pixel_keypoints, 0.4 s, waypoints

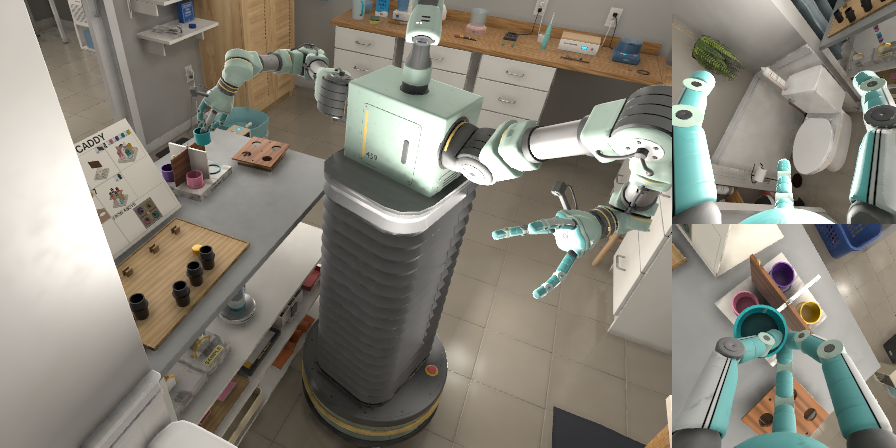R -413 -299 1464, -56 68 48, -5 -60 80, 0, tips 0 -10 146, 5 3 145, -5 3 145. L 355 52 880, -94 32 -14, -26 -37 89, 142, tips 0 82 147, 71 -41 147, -71 -41 147. Base. Camera 897, 5 -78 -63

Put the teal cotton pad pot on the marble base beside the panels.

R391327547374371547376368547t500509495i497493497m500494498 L740508500 B500500500
